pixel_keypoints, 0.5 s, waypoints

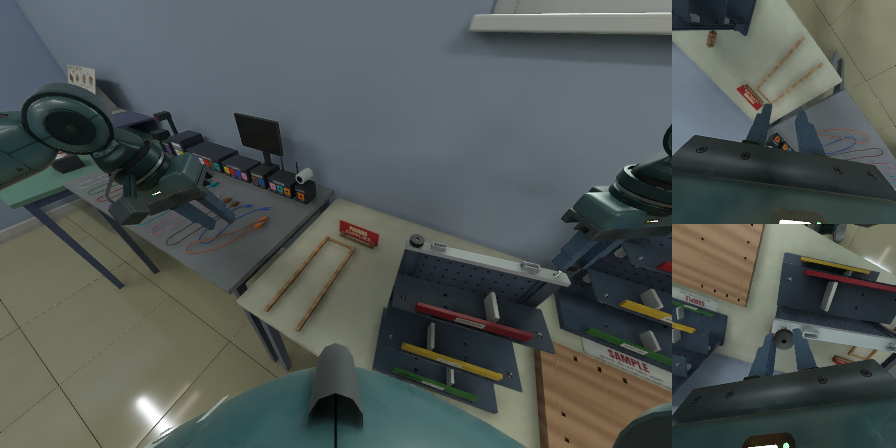R 382 59 364, 0 74 68, -100 6 -6, 25. L -214 -9 411, 34 51 79, -94 27 23, 34. Base. Head 0 42. Camera 641, 0 -74 -67

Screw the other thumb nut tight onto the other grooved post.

R787483550736564539714566540 L318425500 B500500500
